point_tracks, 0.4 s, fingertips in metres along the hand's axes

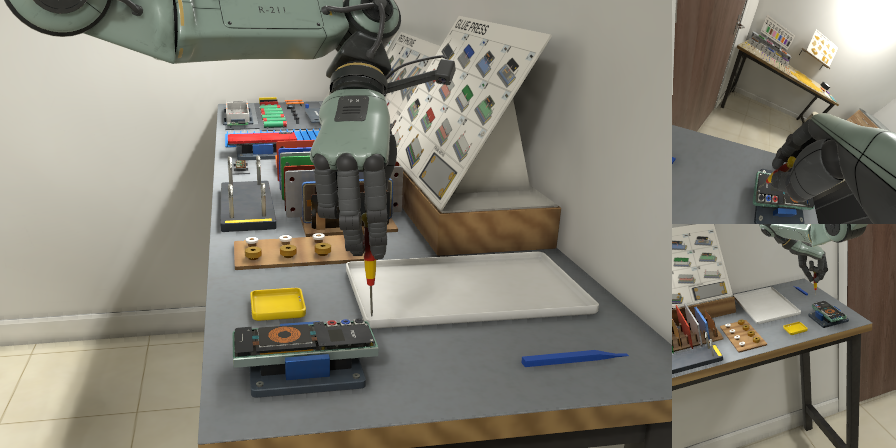R 36 17 755, 4 97 25, -22 26 -94, 1, tips 22 45 148, 31 67 150, 8 63 150, -14 51 70. Base. Camera 425, 0 -94 -35
0: (364.5, 129.2, 0.725)
1: (369.6, 235.5, 0.765)
2: (366.4, 240.8, 0.745)
3 thumb: (0.022, 0.045, 0.148)
4 index: (0.031, 0.067, 0.150)
5 middle: (0.008, 0.063, 0.150)
6 ring: (-0.014, 0.051, 0.070)
base: (0.000, 0.000, 0.000)

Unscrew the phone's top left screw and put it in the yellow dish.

0: (364.4, 128.2, 0.724)
1: (369.2, 234.7, 0.764)
2: (366.1, 239.7, 0.745)
3 thumb: (0.022, 0.049, 0.148)
4 index: (0.030, 0.062, 0.149)
6 ring: (-0.014, 0.050, 0.072)
